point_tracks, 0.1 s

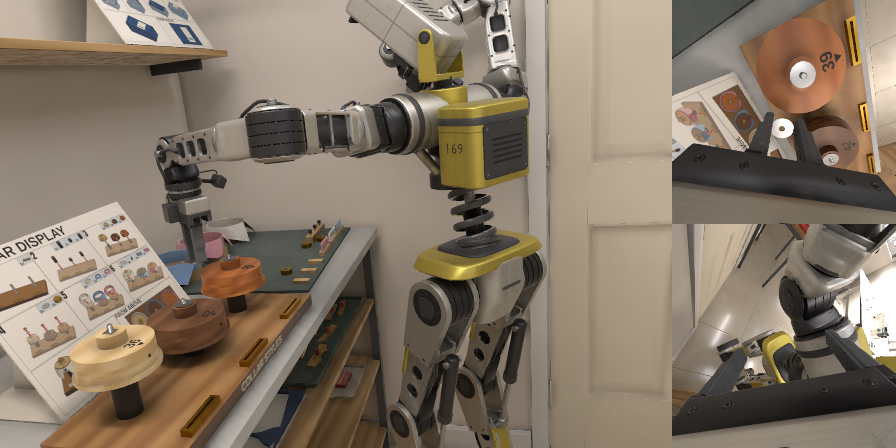R 293 -321 1357, 68 67 -29, 16 -52 -84, 110. L -279 61 1055, 11 96 25, 60 14 -78, 29. Base. Camera 467, -11 -96 -26
0: (414.6, 71.4, 1.392)
1: (440.2, 116.2, 1.412)
2: (457.3, 79.8, 1.303)
10: (184.6, 195.3, 1.025)
11: (200.6, 255.8, 1.036)
12: (191.0, 251.4, 1.074)
base: (0.000, 0.000, 0.000)

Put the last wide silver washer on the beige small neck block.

0: (414.7, 71.4, 1.392)
1: (440.2, 116.2, 1.412)
2: (457.3, 79.7, 1.303)
10: (179.7, 195.9, 1.002)
11: (195.0, 257.4, 1.017)
12: (187.4, 253.6, 1.048)
